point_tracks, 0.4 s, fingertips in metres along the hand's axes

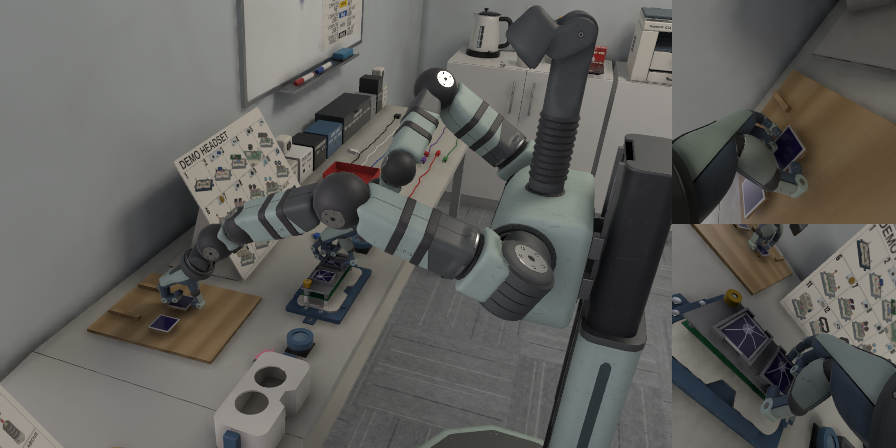R -4 89 1337, 1 89 45, -93 -16 32, 26, tips 13 13 90, 13 67 91, 5 37 62, -9 34 55. L -315 166 1251, -3 88 47, 95 18 -27, 27, tips 13 -12 91, 13 -67 92, 5 -37 62, -8 -34 55. Base. Camera 752, 3 -88 -47
0: (332.8, 214.2, 1.282)
1: (343.3, 265.3, 1.329)
2: (323.5, 261.6, 1.344)
3 thumb: (0.013, 0.013, 0.090)
4 index: (0.013, 0.067, 0.091)
5 middle: (0.005, 0.037, 0.062)
6 ring: (-0.009, 0.034, 0.055)
10: (175.8, 254.0, 1.195)
11: (191.4, 306.7, 1.245)
12: (171.2, 301.7, 1.258)
13 thumb: (0.013, -0.012, 0.091)
14 index: (0.013, -0.067, 0.092)
15 middle: (0.005, -0.037, 0.062)
16 ring: (-0.008, -0.034, 0.055)
base: (0.000, 0.000, 0.000)

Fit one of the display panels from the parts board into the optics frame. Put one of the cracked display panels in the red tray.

0: (332.8, 214.9, 1.283)
1: (340.0, 265.3, 1.332)
2: (327.2, 262.9, 1.342)
3 thumb: (0.014, 0.017, 0.090)
4 index: (0.014, 0.061, 0.090)
5 middle: (0.005, 0.037, 0.059)
6 ring: (-0.009, 0.034, 0.052)
10: (175.7, 253.8, 1.195)
11: (187.8, 305.6, 1.247)
12: (174.5, 302.4, 1.256)
13 thumb: (0.014, -0.017, 0.090)
14 index: (0.014, -0.061, 0.090)
15 middle: (0.006, -0.037, 0.059)
16 ring: (-0.008, -0.034, 0.052)
